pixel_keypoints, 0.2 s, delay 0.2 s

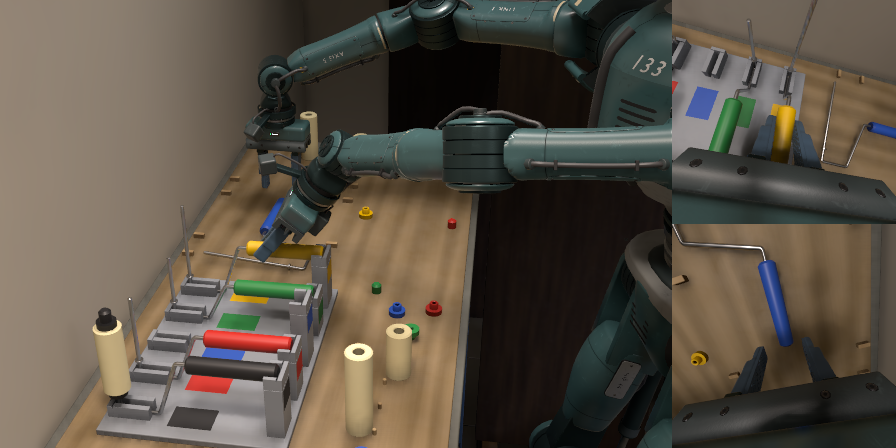R -104 -79 1696, 2 88 47, -97 -9 21, 48. L -109 37 1401, -59 65 49, 17 -49 86, 23. Base. Camera 807, -2 -88 -48

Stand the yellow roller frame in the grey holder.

R441360502 L473460501434520507424551494
